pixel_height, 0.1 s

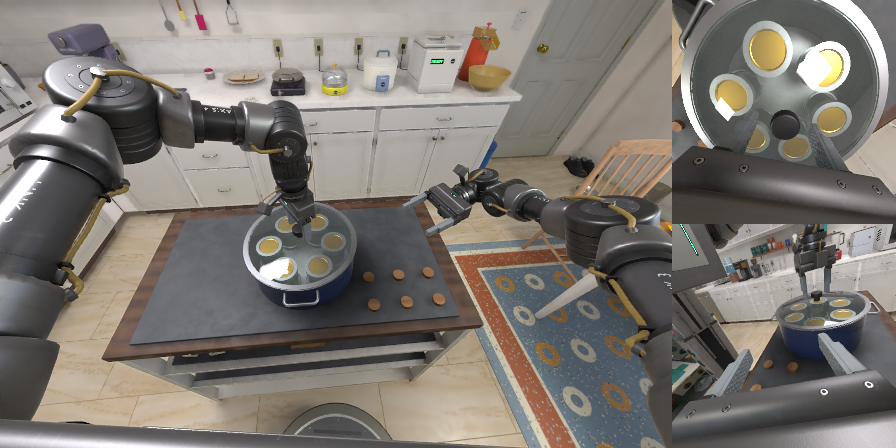R 219 466 452, -89 21 -40, -41 0 91, 92. L -100 495 442, 0 100 0, -59 0 80, 70. Camera 684, 0 73 68, 100 0 0

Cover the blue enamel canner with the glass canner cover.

R417217218 L296222215500500500500
